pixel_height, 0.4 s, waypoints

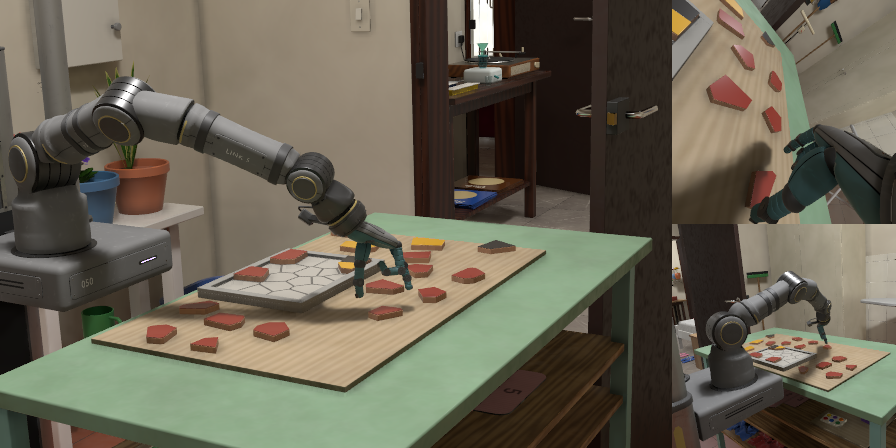R 57 499 1635, 7 98 -17, 94 -1 34, 49, tips 13 -3 105, 13 81 105, 5 36 62. Base. Camera 552, -1 23 97, 100 4 0

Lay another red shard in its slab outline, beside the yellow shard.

R386299037499490499499t500500500i500500500m500500500 B500500500
